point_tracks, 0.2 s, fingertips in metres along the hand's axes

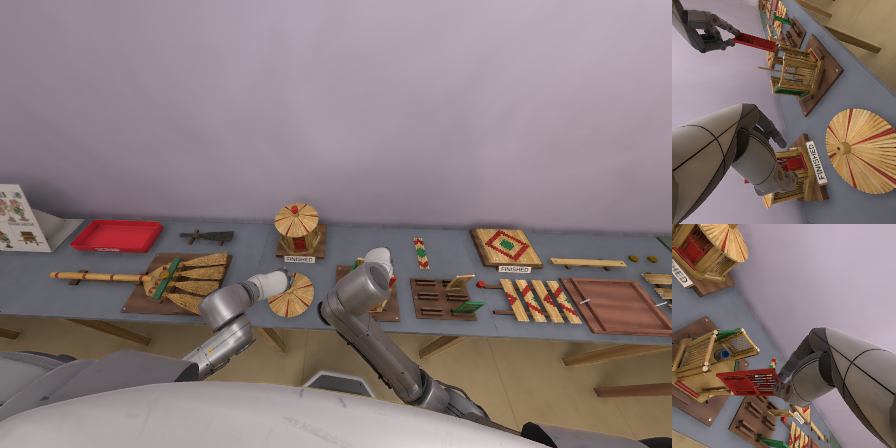R 139 145 629, 46 54 70, 5 -81 59, 0, tips 17 40 134, 18 58 136, 7 48 68, -11 47 60. L -185 174 723, -18 -3 98, -96 21 -17, 25, tips 14 -22 134, 16 -80 135, 7 -47 80, -11 -43 71. Base. Camera 856, 0 -63 -78
0: (369.0, 256.1, 0.545)
1: (384.6, 278.1, 0.624)
2: (384.0, 271.4, 0.635)
3 thumb: (0.017, 0.040, 0.134)
4 index: (0.018, 0.058, 0.136)
5 middle: (0.007, 0.048, 0.068)
6 ring: (-0.011, 0.047, 0.060)
10: (274.3, 288.7, 0.605)
11: (270.6, 278.6, 0.720)
12: (284.6, 275.1, 0.727)
13 thumb: (0.014, -0.022, 0.134)
14 index: (0.016, -0.080, 0.135)
15 middle: (0.007, -0.047, 0.080)
16 ring: (-0.011, -0.043, 0.071)
base: (0.000, 0.000, 0.000)

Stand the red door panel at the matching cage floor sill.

0: (364.1, 258.0, 0.550)
1: (379.9, 279.6, 0.629)
2: (379.3, 272.9, 0.641)
3 thumb: (0.017, 0.052, 0.129)
4 index: (0.020, 0.046, 0.131)
10: (274.5, 288.6, 0.605)
11: (270.7, 278.6, 0.720)
12: (284.7, 275.1, 0.727)
14 index: (0.016, -0.079, 0.135)
